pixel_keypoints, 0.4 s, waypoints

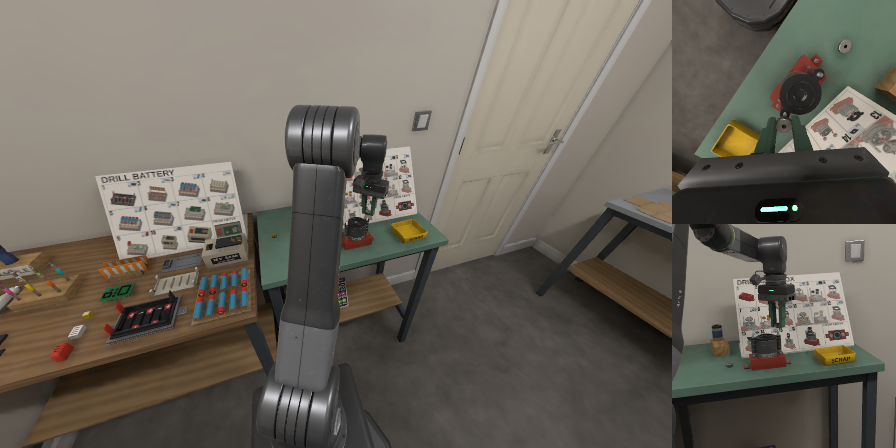R 116 -47 804, 0 80 59, -89 -27 37, 21. Base. Camera 1427, 0 -80 -59

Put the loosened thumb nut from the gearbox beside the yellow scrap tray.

R547437502544484502541481501 B500500500
